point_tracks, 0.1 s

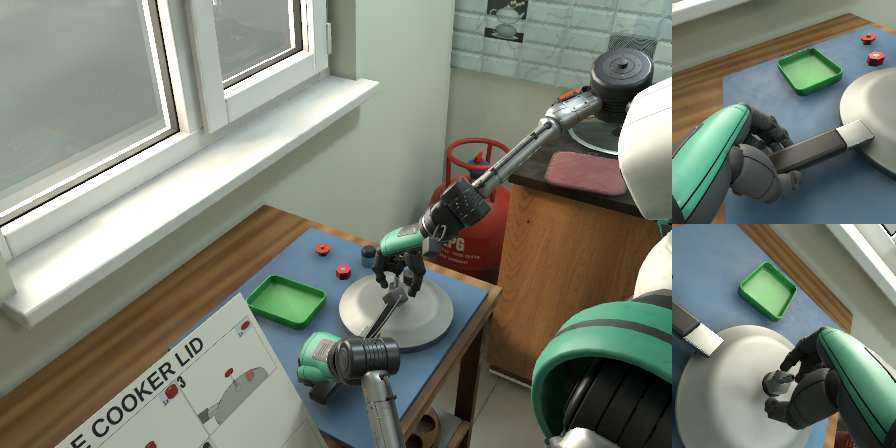R 111 111 1149, 3 83 56, -89 -23 39, 23, tips 16 21 125, 15 73 126, 6 44 74, -10 41 66, -22 39 60. L 5 234 1035, 22 55 81, 84 32 -44, 26, tips 16 -25 124, 22 -66 126, 4 -66 125, -12 -66 122, -27 -65 110. Base. Camera 819, -3 -83 -56
0: (398.5, 230.0, 1.082)
1: (408.2, 288.0, 1.141)
2: (386.1, 281.7, 1.157)
3: (0.016, 0.021, 0.125)
4: (0.015, 0.073, 0.126)
5: (0.006, 0.044, 0.074)
6: (-0.010, 0.041, 0.066)
7: (-0.022, 0.039, 0.060)
10: (320.8, 337.8, 0.938)
11: (350.3, 373.6, 1.025)
12: (326.3, 361.6, 1.045)
13: (0.016, -0.025, 0.124)
14: (0.022, -0.066, 0.126)
15: (0.004, -0.066, 0.125)
16: (-0.012, -0.066, 0.122)
17: (-0.027, -0.065, 0.110)
base: (0.000, 0.000, 0.000)

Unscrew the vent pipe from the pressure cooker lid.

0: (397.6, 229.7, 1.082)
1: (403.9, 290.6, 1.135)
2: (388.8, 278.4, 1.165)
4: (0.015, 0.073, 0.125)
7: (-0.021, 0.039, 0.060)
10: (320.8, 337.9, 0.938)
11: (346.3, 371.7, 1.028)
12: (330.2, 363.7, 1.042)
13: (0.017, -0.057, 0.112)
14: (0.021, -0.049, 0.120)
15: (0.004, -0.059, 0.122)
16: (-0.012, -0.061, 0.120)
17: (-0.027, -0.063, 0.108)
